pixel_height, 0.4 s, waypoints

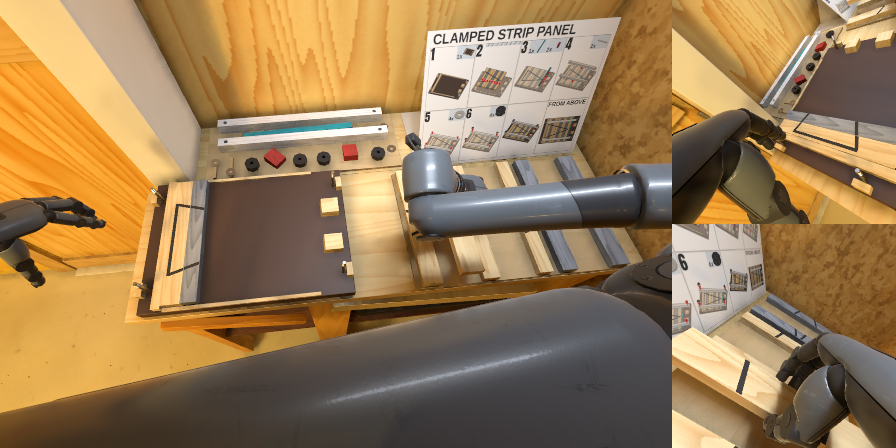R 246 585 344, 3 99 15, 99 -5 12, 39, tips 17 20 123, 26 76 125, 6 76 124, -15 76 121. L -443 486 201, 0 100 1, -44 1 -90, 96, tips 17 13 122, 29 -106 123, 6 -107 125, -18 -107 121. Base. Head -12 63. Camera 675, 0 89 45, 100 0 0

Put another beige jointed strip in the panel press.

R425191146500447499485t501515497i499491499m500497499r500498499 L064248189 B500500500 E499499
